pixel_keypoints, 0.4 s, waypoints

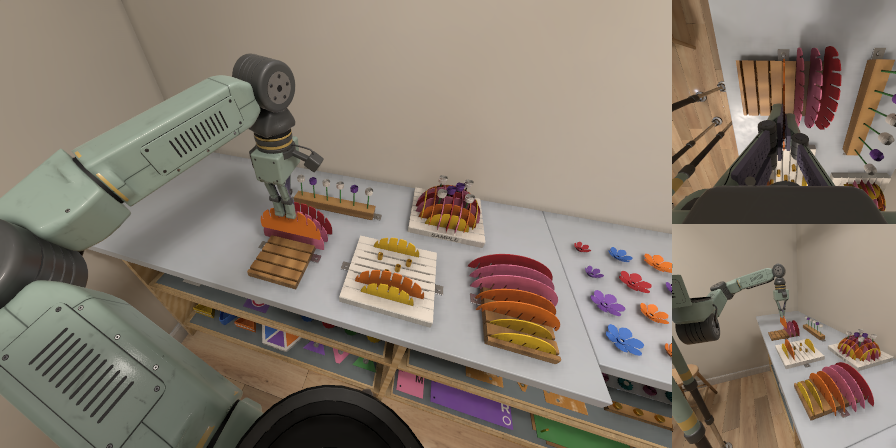R -106 -33 561, 0 72 70, 30 -67 68, 1. Base. Camera 514, 0 -72 -70

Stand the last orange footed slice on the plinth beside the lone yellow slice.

R489381436491466447494460441 B500500500
